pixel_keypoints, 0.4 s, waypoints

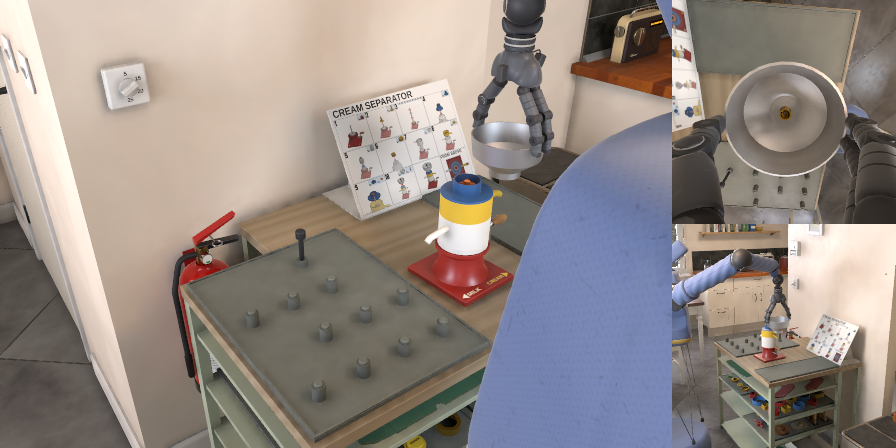R 367 -195 1348, 3 86 52, 57 41 -71, 151, tips 0 -87 178, 15 87 178, -15 87 178. Base. Camera 849, -3 -86 -51

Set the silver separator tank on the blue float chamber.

R649263451617334451673368455t500528506i500478506m500478505 B500500501
